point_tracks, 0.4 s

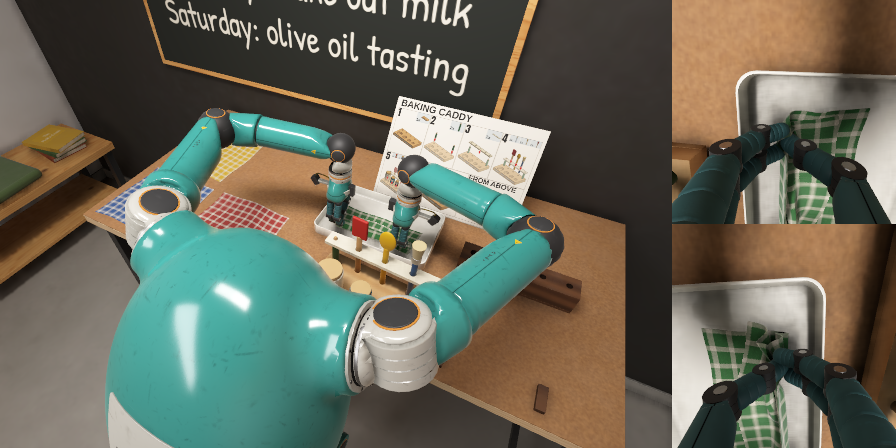R 173 46 1049, 0 70 71, -46 63 -62, 0, tips 0 -5 144, 12 -2 143, -12 7 147. L 10 -16 1113, -1 71 71, 47 -62 63, 0, tips 0 6 144, 12 -3 146, -12 -6 146. Base. Camera 828, 0 -70 -71
0: (406.0, 207.3, 0.963)
1: (401.4, 237.8, 1.055)
2: (398.7, 242.8, 1.042)
3: (0.000, -0.005, 0.144)
4: (0.012, -0.002, 0.143)
5: (-0.012, 0.007, 0.147)
10: (339.1, 184.3, 1.028)
11: (340.2, 215.2, 1.119)
12: (336.9, 219.5, 1.107)
13: (0.000, 0.006, 0.144)
14: (0.012, -0.003, 0.146)
15: (-0.012, -0.006, 0.146)
base: (0.000, 0.000, 0.000)

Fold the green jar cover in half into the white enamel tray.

0: (406.1, 207.1, 0.963)
1: (403.3, 234.5, 1.063)
2: (397.0, 246.0, 1.034)
3: (0.000, -0.023, 0.145)
4: (0.012, 0.021, 0.147)
5: (-0.012, 0.021, 0.146)
10: (339.1, 184.2, 1.028)
11: (342.1, 212.6, 1.127)
12: (334.9, 222.0, 1.100)
13: (0.000, 0.020, 0.146)
14: (0.012, -0.020, 0.147)
15: (-0.012, -0.019, 0.146)
